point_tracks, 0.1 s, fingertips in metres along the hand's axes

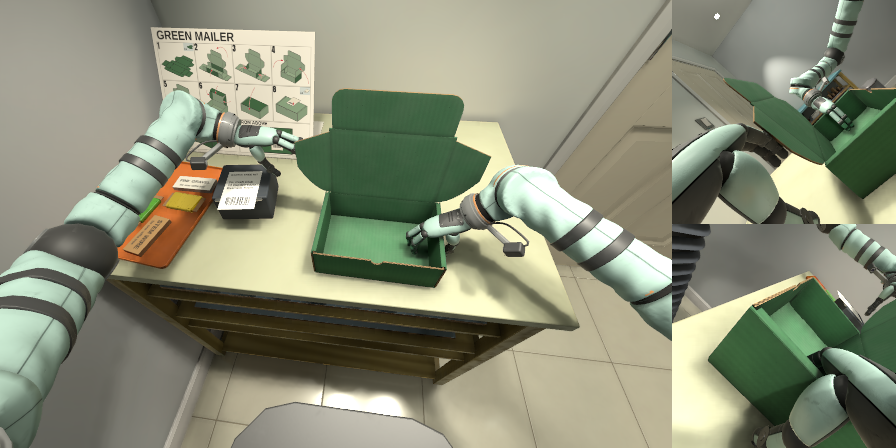R 194 54 577, 2 61 79, -99 -12 12, 46, tips 13 10 104, 18 68 105, 3 69 105. L -96 -120 574, 54 53 65, -84 30 46, 60, tips 13 -3 104, 18 -76 105, 3 -76 105. Base. Head 7 43. Camera 1328, -2 -61 -79
0: (445.6, 211.9, 0.482)
1: (445.0, 251.2, 0.573)
2: (412.3, 246.9, 0.581)
3 thumb: (0.013, 0.010, 0.104)
4 index: (0.018, 0.068, 0.105)
5 middle: (0.003, 0.069, 0.105)
10: (244.7, 119.4, 0.496)
11: (274.2, 171.9, 0.592)
12: (303.9, 156.6, 0.556)
13 thumb: (0.013, -0.003, 0.104)
14 index: (0.018, -0.076, 0.105)
15 middle: (0.003, -0.076, 0.105)
base: (0.000, 0.000, 0.000)
head: (0.120, 0.751)

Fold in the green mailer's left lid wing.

0: (443.1, 215.9, 0.491)
1: (444.8, 254.1, 0.581)
2: (411.1, 250.0, 0.591)
4 index: (0.019, 0.071, 0.106)
5 middle: (0.003, 0.071, 0.106)
10: (238.6, 127.2, 0.479)
11: (270.0, 180.2, 0.575)
12: (300.2, 165.2, 0.538)
15 middle: (0.004, -0.075, 0.105)
